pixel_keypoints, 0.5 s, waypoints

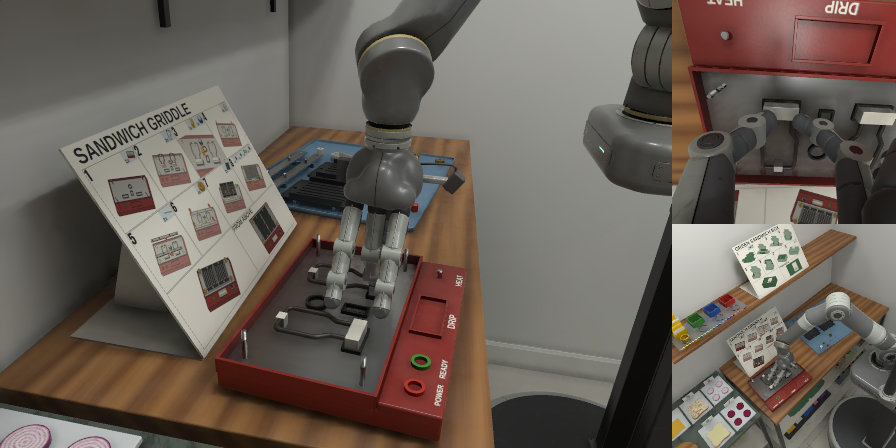R 60 59 741, -3 91 41, -29 39 -88, 17, tips 0 -20 178, 30 124 157, 0 20 179, -30 124 157. Base. Camera 1301, 3 -91 -42

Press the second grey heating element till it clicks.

R546452512543558514537579506t500491501i500500500m500498499r500500500 B500500499
